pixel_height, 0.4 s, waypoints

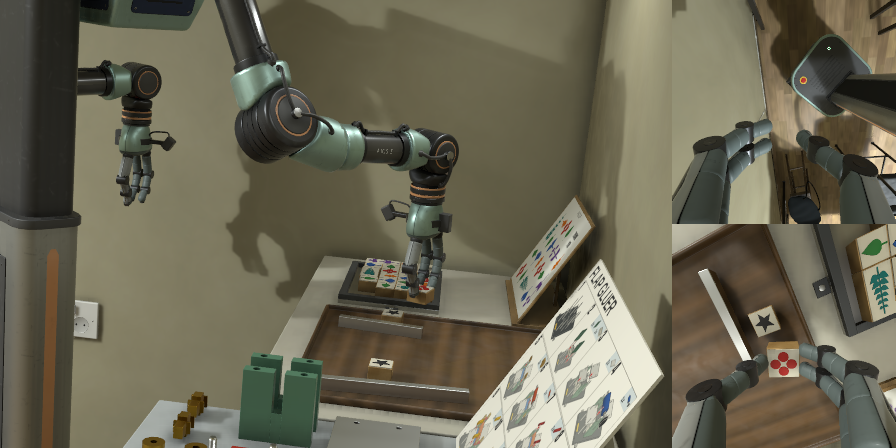R 187 480 1764, 3 100 4, 48 -5 88, 31, tips 0 -25 145, 12 24 146, -12 23 147. L -377 441 2119, -1 100 0, -25 0 -97, 25, tips 0 22 145, 12 -21 146, -12 -21 146. Base. Camera 560, 2 21 98, 100 -9 0

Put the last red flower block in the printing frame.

R381271070504468499485t500509497i500495499m500493498 L131195118500498500501t500500500i500500500m500500500 B500499500
